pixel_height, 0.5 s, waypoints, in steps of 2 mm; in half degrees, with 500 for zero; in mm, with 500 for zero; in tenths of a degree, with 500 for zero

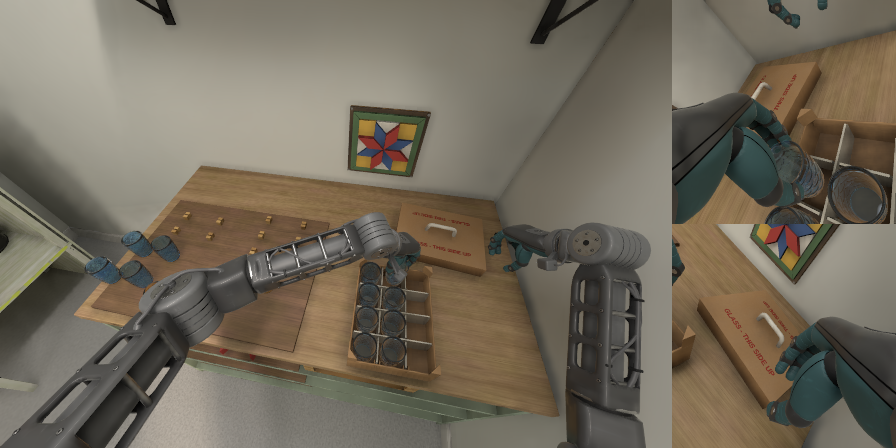R 413 539 340, 0 100 0, -17 0 99, 34, tips 15 22 124, 23 71 125, 6 71 125, -10 41 67. L 168 587 348, 0 100 1, -82 0 -57, 46, tips 15 -15 124, 23 -76 126, 6 -77 125, -10 -42 56. Base. Camera 1573, 0 76 64, 100 0 0

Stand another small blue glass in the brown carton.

R501258517500500500501t500500500i500500500m500500500r500500500 L396273471500500500485t501485498i499507499m500508498r500500501 B500500500
